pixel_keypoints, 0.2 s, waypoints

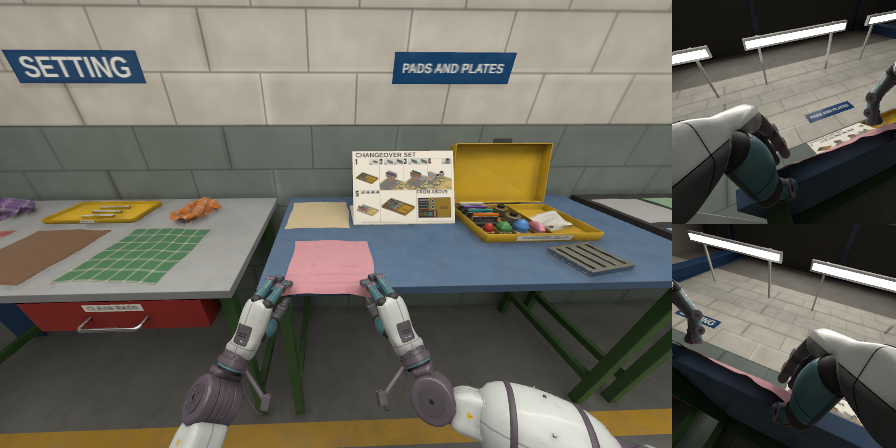R 86 182 610, -38 -28 88, -8 -94 -34, 32, tips 22 29 153, 30 82 155, 6 82 154. L -136 184 602, 36 -29 89, -7 94 33, 33, tips 22 -29 153, 30 -83 154, 6 -82 154. Base. Camera 1301, 0 -88 -48

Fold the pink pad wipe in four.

R557641499531609497530588503t500505500i500495500m500495500 L418647499449612497448591502t500496500i500504500m500505500 B500500500
